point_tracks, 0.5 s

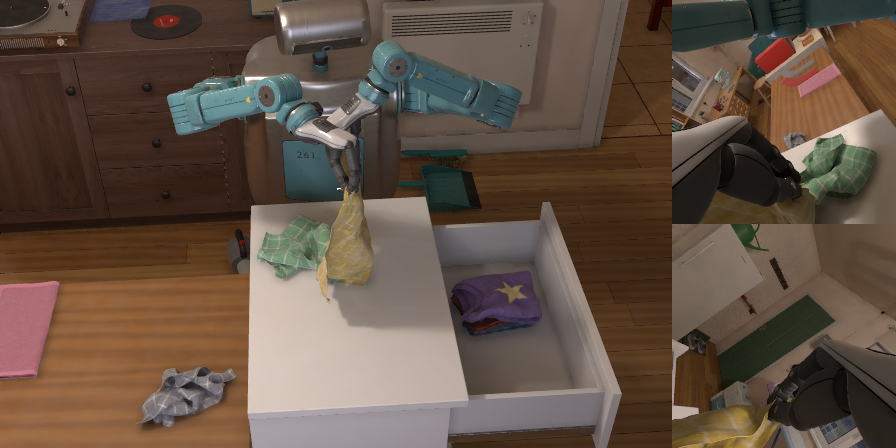R 27 -69 1694, 26 95 19, 70 -5 -71, 0, tips 13 40 125, 21 49 125, 4 49 125. L 20 -149 1929, 5 76 65, 90 -31 30, 0, tips 15 -38 126, 21 -49 125, 4 -47 126. Base. Camera 1600, -2 -76 -65
0: (332.8, 122.1, 1.671)
1: (345.9, 185.9, 1.701)
2: (353.7, 185.1, 1.686)
3: (0.013, 0.040, 0.125)
4: (0.021, 0.049, 0.125)
5: (0.004, 0.049, 0.125)
10: (342.3, 103.0, 1.851)
11: (349.1, 150.0, 1.932)
12: (340.5, 152.8, 1.926)
13: (0.015, -0.038, 0.126)
14: (0.021, -0.049, 0.125)
15: (0.004, -0.047, 0.126)
base: (0.000, 0.000, 0.000)

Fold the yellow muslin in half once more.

0: (347.5, 127.7, 1.687)
1: (355.1, 192.9, 1.704)
2: (364.6, 191.4, 1.694)
3: (0.015, 0.047, 0.123)
4: (0.020, 0.043, 0.123)
5: (0.005, 0.047, 0.125)
10: (348.1, 80.3, 1.834)
11: (356.8, 128.7, 1.914)
12: (347.6, 130.8, 1.911)
13: (0.016, -0.047, 0.123)
14: (0.020, -0.044, 0.124)
15: (0.004, -0.045, 0.124)
